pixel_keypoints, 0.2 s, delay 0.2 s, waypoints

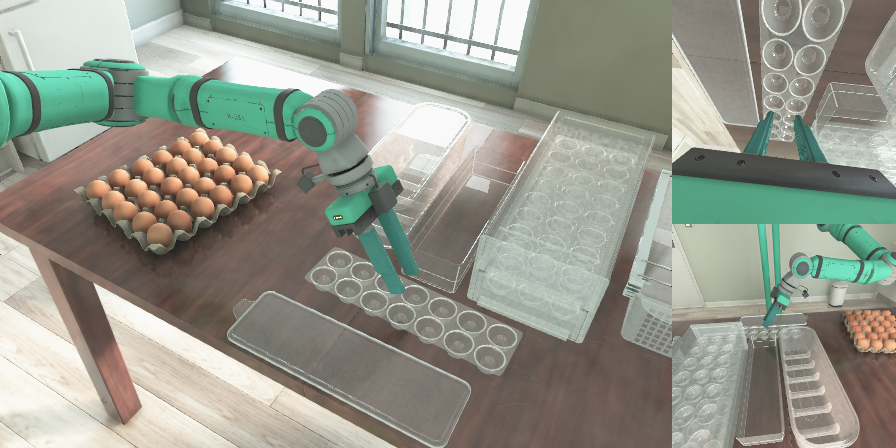R 105 83 894, 44 84 32, 56 -53 63, 38. Camera 726, 0 -76 -65

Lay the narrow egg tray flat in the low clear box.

R535483502557596502575563502
